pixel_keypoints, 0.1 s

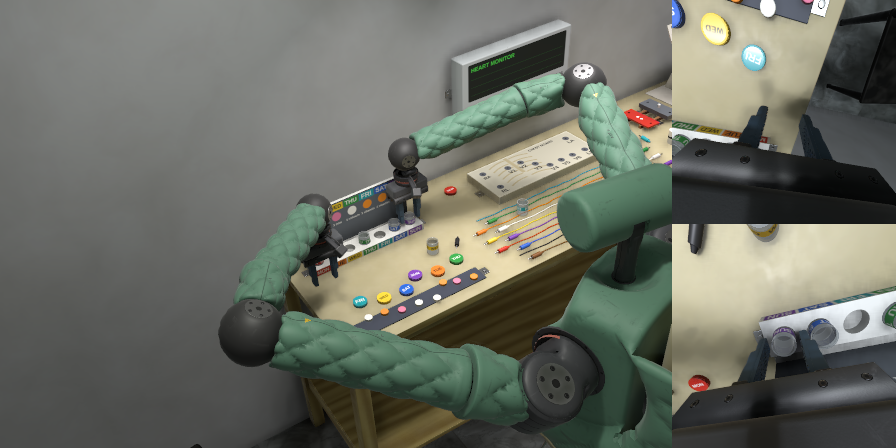R 211 -25 2026, 12 79 60, -88 37 -31, 42. L -28 135 1801, 12 79 60, -88 37 -31, 45. Base. Camera 1279, -12 -79 -61

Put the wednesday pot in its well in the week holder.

R569435500 L501511510495572510517557510 B500500500
